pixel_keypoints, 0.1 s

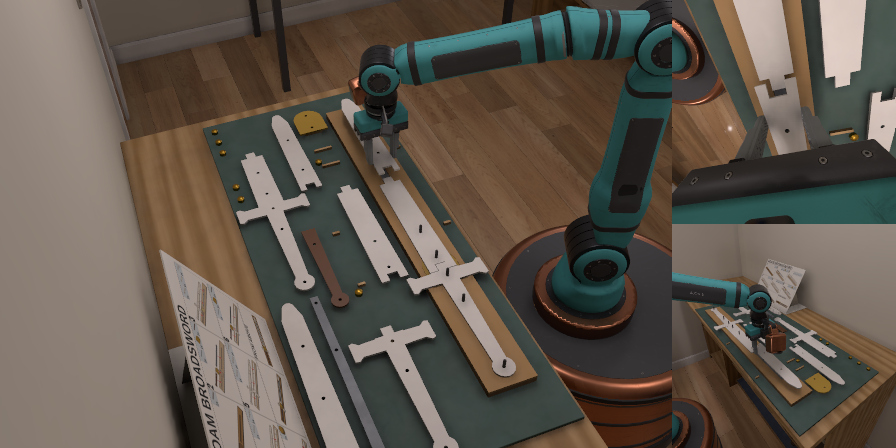R 103 -156 1708, 6 71 70, -94 27 -20, 47. Base. Camera 1167, -5 -71 -70

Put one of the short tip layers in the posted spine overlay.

R543333501556392500532402501
